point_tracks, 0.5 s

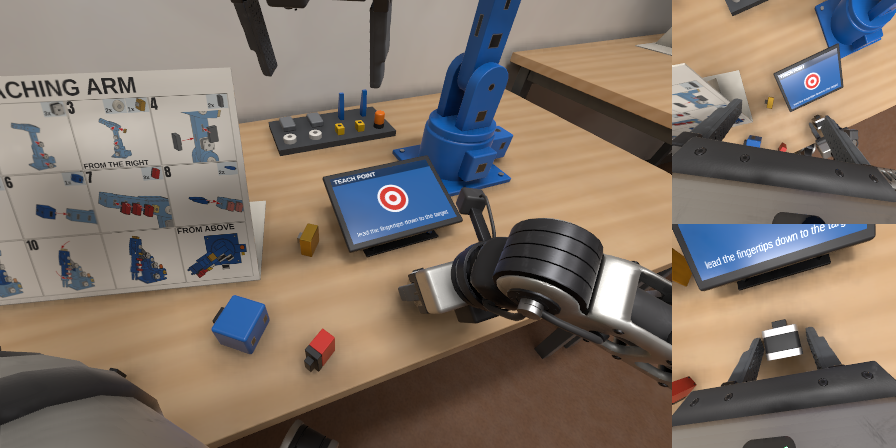R 133 91 433, -16 28 95, 95 -21 22, 59. L -17 -164 310, 10 46 88, 95 21 -22, 110. Base. Head 25 45. Camera 395, 0 -71 -71
0: (476.4, 276.9, 0.319)
1: (401.8, 292.9, 0.424)
2: (449.9, 278.8, 0.442)
10: (292.7, -97.4, 0.204)
11: (380.6, 71.3, 0.295)
12: (262.8, 59.4, 0.324)
base: (0.000, 0.000, 0.000)
head: (0.438, 0.786)

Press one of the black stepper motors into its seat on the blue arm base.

0: (474.4, 278.0, 0.323)
1: (409.8, 290.8, 0.431)
2: (440.0, 282.0, 0.442)
10: (292.7, -97.3, 0.204)
11: (380.5, 71.4, 0.295)
12: (262.8, 59.5, 0.324)
